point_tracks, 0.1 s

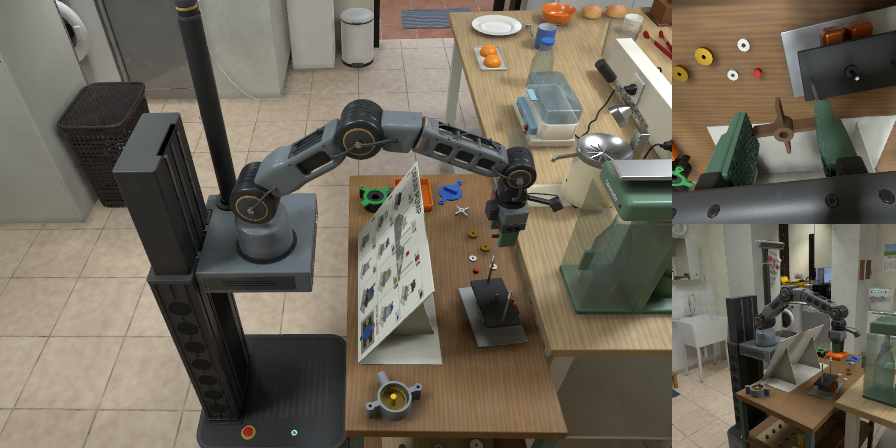R 391 20 1251, 5 73 68, 8 68 -73, 49. Base. Camera 1964, -4 -73 -69
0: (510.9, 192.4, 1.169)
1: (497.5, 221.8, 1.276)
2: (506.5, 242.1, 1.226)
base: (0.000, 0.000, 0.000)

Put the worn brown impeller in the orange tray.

0: (508.4, 179.8, 1.224)
1: (496.4, 210.1, 1.328)
2: (503.5, 226.4, 1.285)
